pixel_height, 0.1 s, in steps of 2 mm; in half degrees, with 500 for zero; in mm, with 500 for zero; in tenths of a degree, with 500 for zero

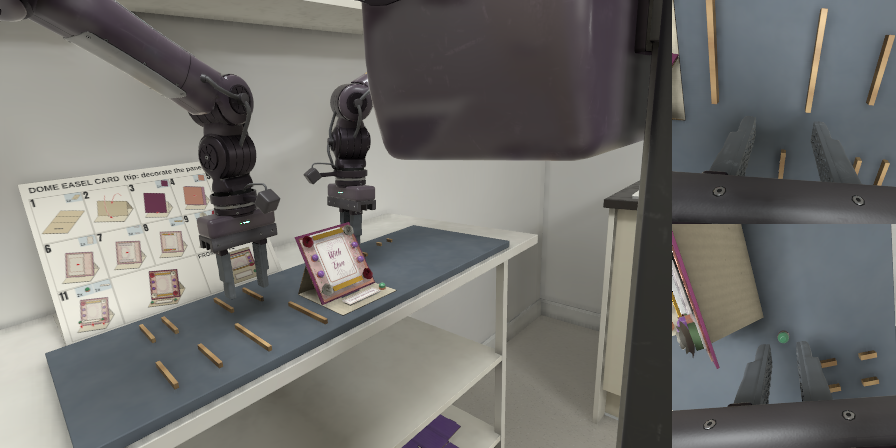R 12 243 819, -7 100 -5, -55 0 84, 21. L -165 238 608, 0 100 0, -75 0 -66, 48. Base. Camera 1221, -2 24 97, 100 8 0

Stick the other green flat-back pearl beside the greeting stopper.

R351245484500500500500 L246283492 B500500500
